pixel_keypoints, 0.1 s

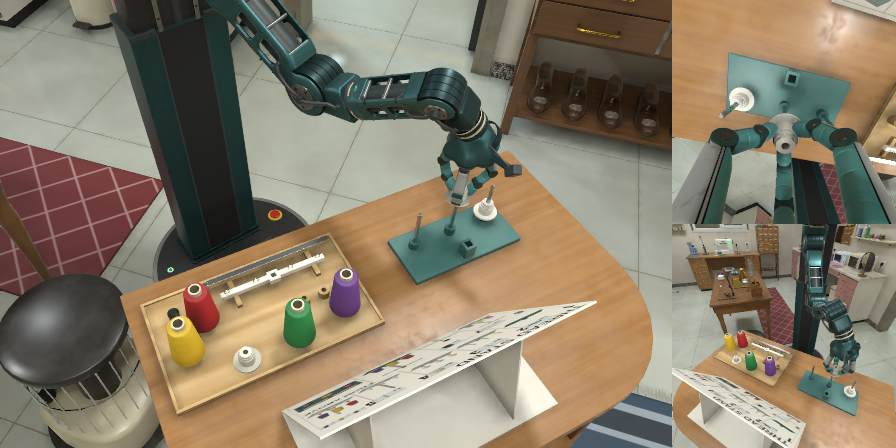R 235 -64 1107, -1 64 77, -99 12 -11, 22, tips 0 -18 152, 18 10 152, -16 10 152. Camera 950, 1 -63 -77

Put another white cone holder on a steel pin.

R633382507628451505615454507t500514493i481489489m518491491
